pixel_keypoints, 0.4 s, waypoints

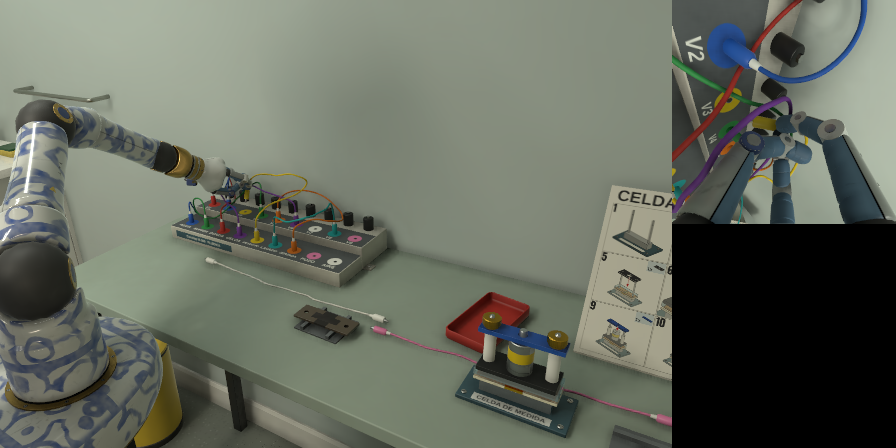R -237 -101 1463, 71 23 67, 38 -92 -8, 8, tips 0 21 118, 7 -5 140, -5 -1 139. Base. Camera 626, -5 -91 -41

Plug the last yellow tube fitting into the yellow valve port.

R373433507409461507414443507t500500500i482499488m515496490 B500500500
